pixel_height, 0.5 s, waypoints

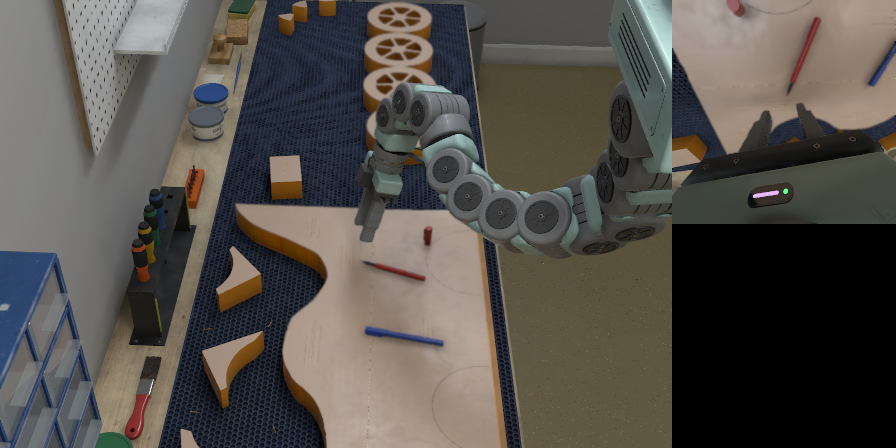R 62 1138 1345, -26 96 -12, 17 -7 -98, 44. Base. Camera 1269, 0 64 77, 100 0 0

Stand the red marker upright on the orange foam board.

R366229131505433506500 B500500500
